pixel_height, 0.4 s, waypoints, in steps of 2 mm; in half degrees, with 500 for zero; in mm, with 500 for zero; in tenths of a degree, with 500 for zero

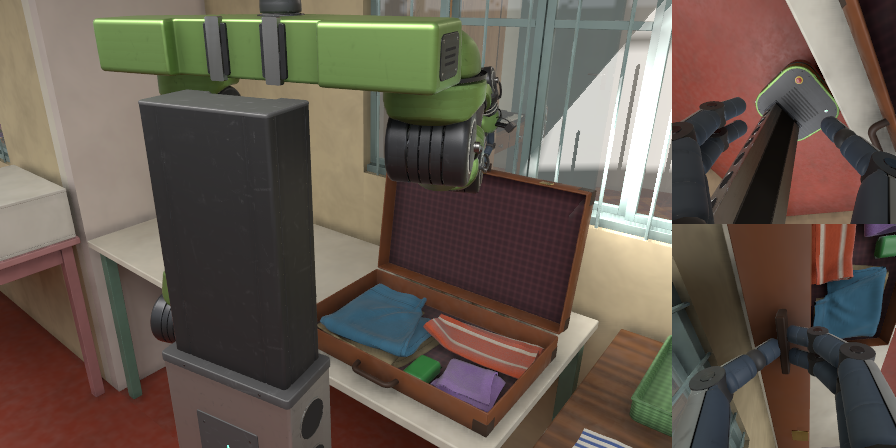R 389 459 1493, -5 100 1, -66 -3 -75, 3, tips 0 -10 142, 12 10 145, -12 10 144. L -140 746 1210, -17 98 -11, 97 18 17, 69, tips 0 44 145, 12 -43 147, -12 -42 146. Base. Camera 1699, -1 39 92, 100 2 0

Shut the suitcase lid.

R473163623503500497497t500516492i500487495m500489495 L285309476500500500501t500500500i500500500m500499500 B500500500
